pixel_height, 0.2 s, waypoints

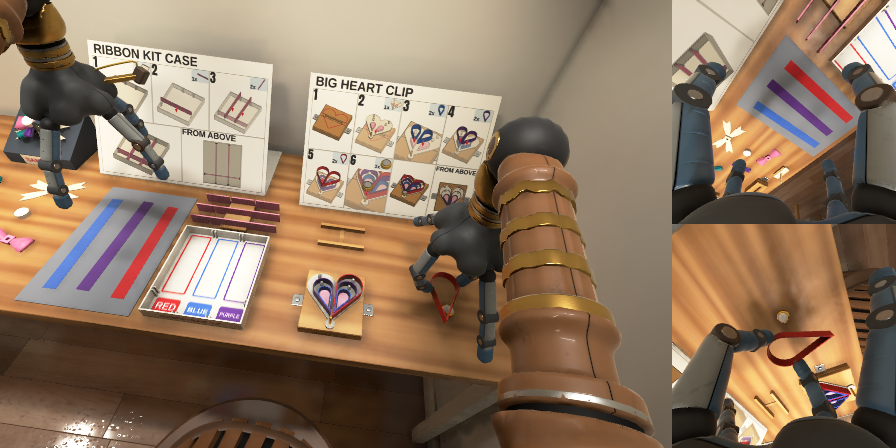R 240 485 311, 1 100 0, -98 1 -21, 48, tips 0 -34 179, 135 0 167, 0 33 180, -139 0 164. L -404 410 497, 0 100 0, 98 0 -19, 195, tips 0 110 179, 110 0 179, 0 -110 179, -110 0 179. Camera 569, 6 74 67, 100 -8 0

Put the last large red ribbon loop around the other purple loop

R414278083499487501485t500503498i499500501m500494498r502500501 L106160159500500500500
